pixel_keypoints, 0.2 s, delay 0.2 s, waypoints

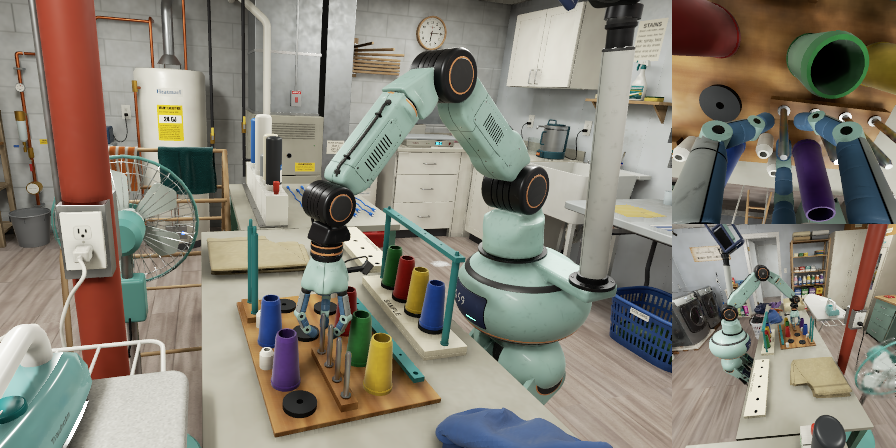R -25 203 862, -5 95 30, -6 29 -95, 25, tips 0 -20 146, 17 11 147, -18 10 147. Base. Camera 525, 5 -95 -29

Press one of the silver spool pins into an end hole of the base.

R488588509486666499485678518t500508500i492495500m509496500
